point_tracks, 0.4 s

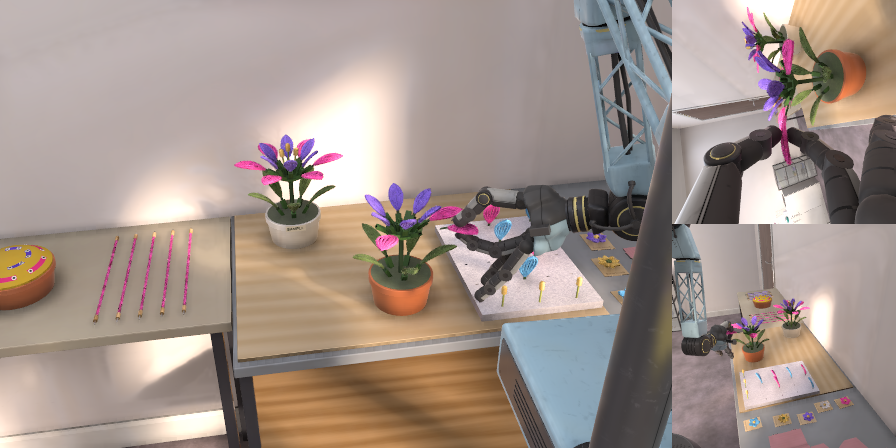R 233 6 1194, -88 12 46, 26 93 26, 3, tips 0 -15 176, 30 118 163, 0 11 178, -30 120 161. Camera 864, -3 -86 -51
0: (534.3, 218.5, 1.138)
1: (464.5, 220.5, 1.191)
2: (467.2, 232.6, 1.197)
3: (0.000, -0.015, 0.176)
4: (0.030, 0.118, 0.163)
5: (0.000, 0.011, 0.178)
6: (-0.030, 0.120, 0.161)

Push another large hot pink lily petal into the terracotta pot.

0: (514.2, 222.2, 1.155)
1: (446.3, 224.9, 1.207)
2: (448.8, 235.5, 1.213)
3: (0.000, -0.014, 0.175)
4: (0.030, 0.122, 0.159)
5: (0.000, 0.009, 0.177)
